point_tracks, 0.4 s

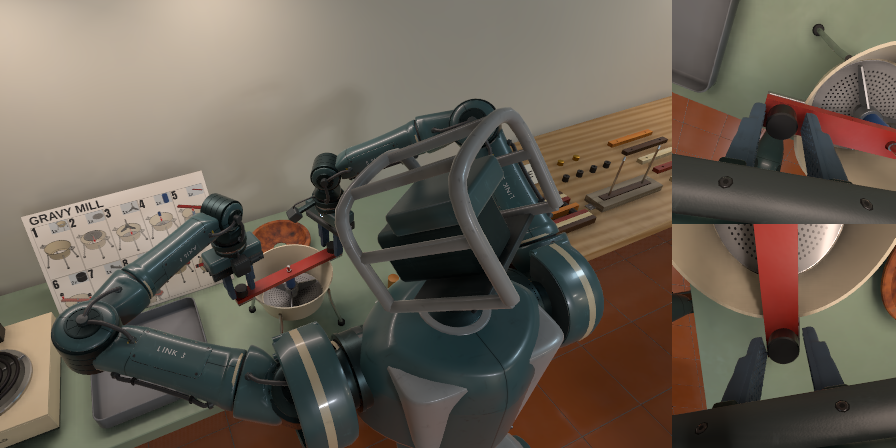R -10 51 1085, 4 76 65, -69 -45 57, 35. L -203 137 995, 4 76 65, 80 -41 43, 35. Base. Camera 925, -4 -76 -65
0: (328.0, 204.4, 1.007)
1: (338.8, 250.3, 1.070)
2: (322.8, 239.1, 1.101)
10: (229.8, 246.3, 0.918)
11: (251.6, 281.0, 1.007)
12: (228.8, 293.0, 0.984)
base: (0.000, 0.000, 0.000)

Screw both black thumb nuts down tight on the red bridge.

0: (328.2, 204.6, 1.007)
1: (342.5, 244.3, 1.085)
2: (319.1, 245.3, 1.086)
10: (229.2, 246.8, 0.917)
11: (241.8, 278.1, 1.015)
12: (237.9, 297.3, 0.974)
